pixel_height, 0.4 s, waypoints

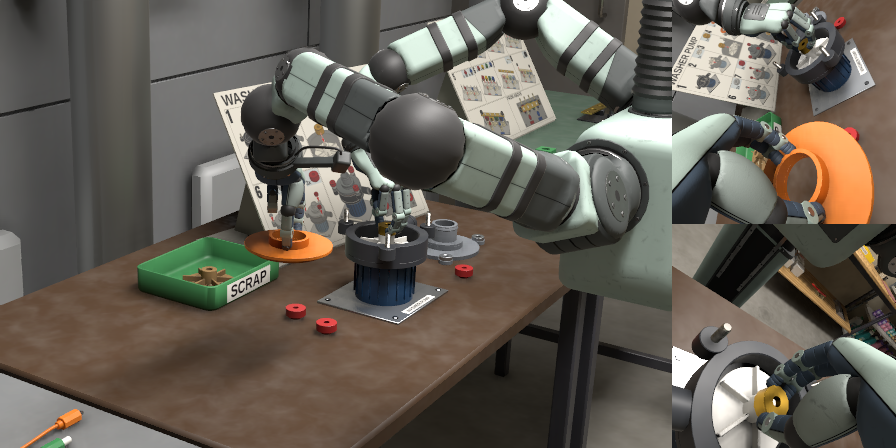R 96 524 1588, 1 100 1, 53 0 -85, 19, tips 9 23 104, 20 54 105, 4 55 105, -9 34 49. L -44 466 1361, 1 100 0, -7 0 -100, 45, tips 13 -9 105, 20 -67 106, 5 -68 105, -9 -36 47. Base. Camera 643, 1 32 95, 100 -3 0

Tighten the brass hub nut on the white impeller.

R388223119500557501484t507528488i497486495m500485493r500501499 L289232177500500500485t500484498i499508499m500508498r500500500 B500500500
